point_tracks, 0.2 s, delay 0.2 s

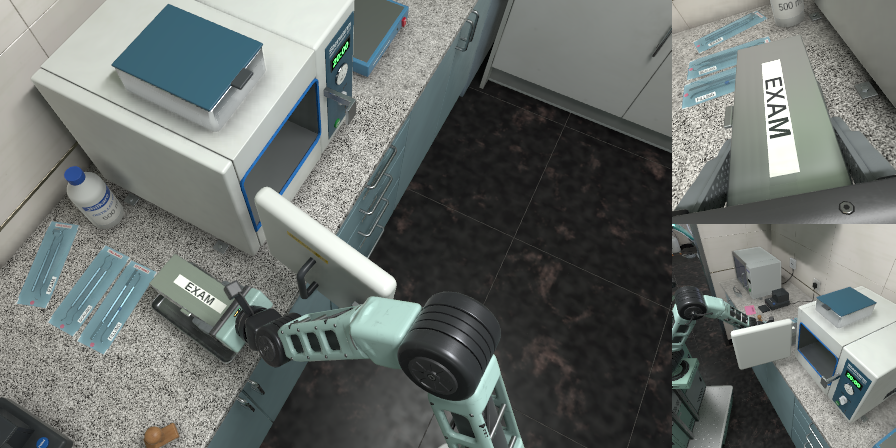R -240 159 1096, -69 -16 71, 55 -75 36, 80. Camera 1147, -1 -44 -90
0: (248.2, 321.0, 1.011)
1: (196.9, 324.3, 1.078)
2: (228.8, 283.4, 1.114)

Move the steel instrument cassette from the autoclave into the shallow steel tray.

0: (248.9, 332.3, 1.047)
1: (201.0, 331.2, 1.117)
2: (229.6, 296.1, 1.149)
